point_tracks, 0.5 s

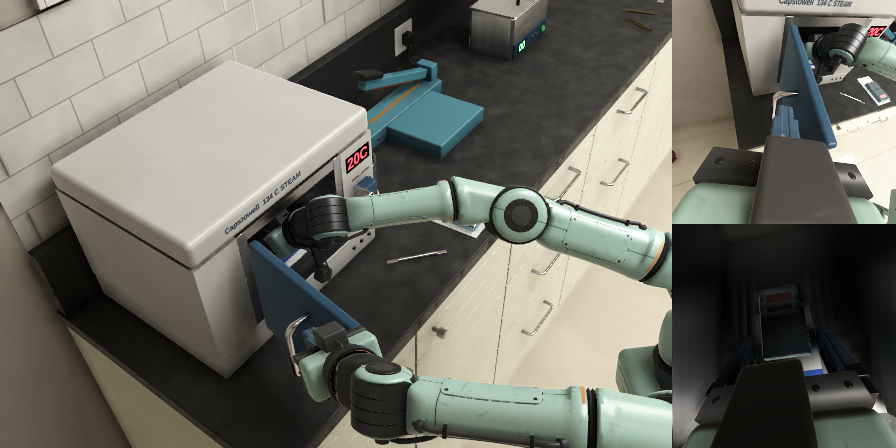R -134 39 1278, -55 22 81, 60 -57 56, 87. L -30 157 908, -35 -12 93, 89 -36 29, 0. Camera 1871, -8 -74 -67
0: (295.8, 230.4, 1.180)
1: (245.0, 260.7, 1.248)
2: (282.4, 227.5, 1.307)
10: (345.3, 367.8, 0.797)
11: (319.3, 336.7, 0.911)
12: (305.9, 342.7, 0.905)

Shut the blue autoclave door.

0: (317.6, 237.4, 1.149)
1: (264.3, 268.0, 1.216)
2: (301.7, 233.7, 1.276)
10: (345.3, 367.7, 0.797)
11: (319.2, 336.6, 0.911)
12: (305.9, 342.6, 0.905)
